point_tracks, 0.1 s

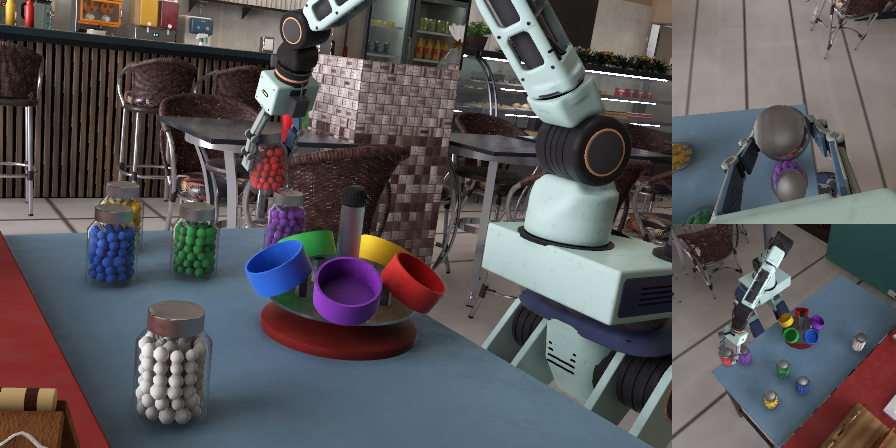R -132 -130 1440, -28 74 61, 79 -19 59, 75. Base. Camera 383, 11 -97 -23
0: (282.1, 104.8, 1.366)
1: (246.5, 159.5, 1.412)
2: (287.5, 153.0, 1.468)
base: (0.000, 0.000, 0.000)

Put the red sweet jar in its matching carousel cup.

0: (288.2, 86.6, 1.344)
1: (257.8, 146.3, 1.386)
2: (288.6, 135.0, 1.446)
